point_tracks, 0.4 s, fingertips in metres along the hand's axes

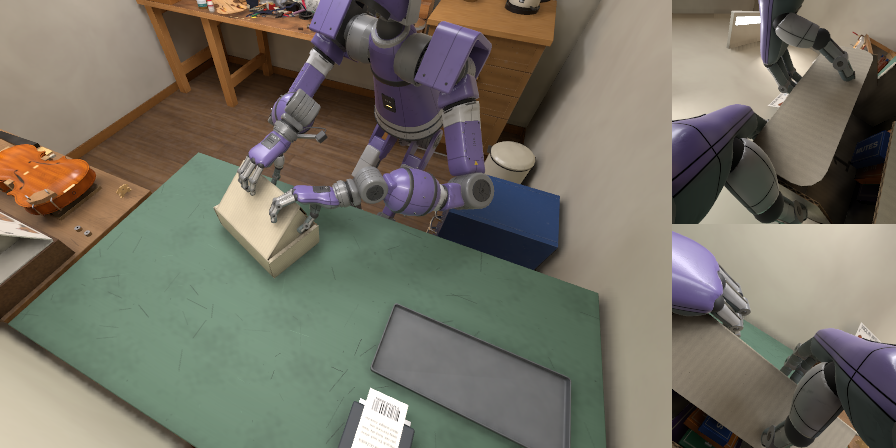R -192 -101 812, -29 74 61, -60 35 -72, 62, tips 14 8 124, 21 85 125, 4 85 125, -13 85 121. L -118 -7 766, -60 73 34, 79 46 41, 60, tips 15 -9 124, 21 -84 125, 4 -84 125, -12 -85 121. Base. Camera 747, 0 -60 -80
0: (269.3, 143.9, 0.739)
1: (273.6, 180.7, 0.841)
2: (249.5, 189.0, 0.783)
3 thumb: (0.014, 0.008, 0.124)
4 index: (0.021, 0.085, 0.125)
5 middle: (0.004, 0.085, 0.125)
6 ring: (-0.013, 0.085, 0.121)
10: (315.3, 183.1, 0.726)
11: (300.7, 227.6, 0.783)
12: (273.3, 212.6, 0.749)
13 thumb: (0.015, -0.009, 0.124)
14 index: (0.021, -0.084, 0.125)
15 middle: (0.004, -0.084, 0.125)
16 ring: (-0.012, -0.085, 0.121)
base: (0.000, 0.000, 0.000)

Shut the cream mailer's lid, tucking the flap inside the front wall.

0: (267.3, 152.2, 0.750)
1: (273.8, 185.7, 0.856)
2: (250.3, 195.7, 0.802)
3 thumb: (0.016, 0.010, 0.125)
4 index: (0.021, 0.084, 0.125)
5 middle: (0.004, 0.084, 0.124)
10: (314.1, 183.3, 0.710)
11: (300.6, 227.6, 0.772)
12: (273.4, 214.3, 0.740)
13 thumb: (0.016, -0.011, 0.124)
14 index: (0.022, -0.082, 0.125)
